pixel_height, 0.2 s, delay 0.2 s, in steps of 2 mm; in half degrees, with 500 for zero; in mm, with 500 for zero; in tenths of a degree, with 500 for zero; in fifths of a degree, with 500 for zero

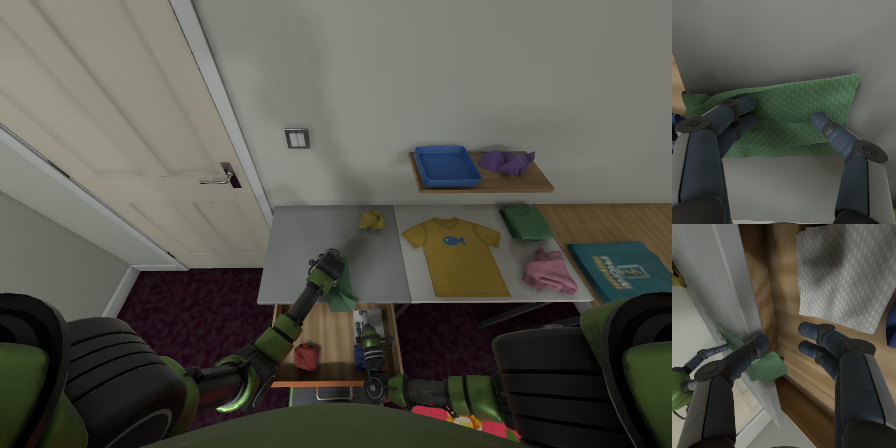R 96 910 192, -14 69 71, 1 72 -70, 31, tips 0 -25 146, 12 24 147, -12 23 146. L -17 882 365, 0 100 -1, 2 1 100, 62, tips 0 40 146, 12 -39 147, -12 -39 147. Base. Head 0 55. Camera 1700, 0 82 57, 100 0 0

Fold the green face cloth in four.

R360318395500500500499t500499500i500500500m500500500 L331274408500500500499t500500500i500500500m500500500 B500500500
